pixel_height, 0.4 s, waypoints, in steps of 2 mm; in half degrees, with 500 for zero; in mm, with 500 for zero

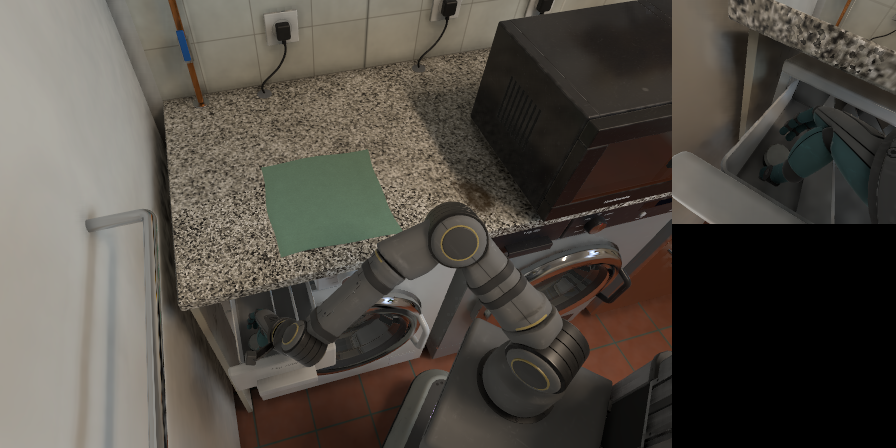R -169 911 382, -41 90 -12, -28 0 96, 52, tips 13 7 105, 18 72 105, 4 72 105. Camera 1688, 0 80 60, 100 0 0

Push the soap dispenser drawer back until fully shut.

R254340427510501500501t500500500i500500500m500500500
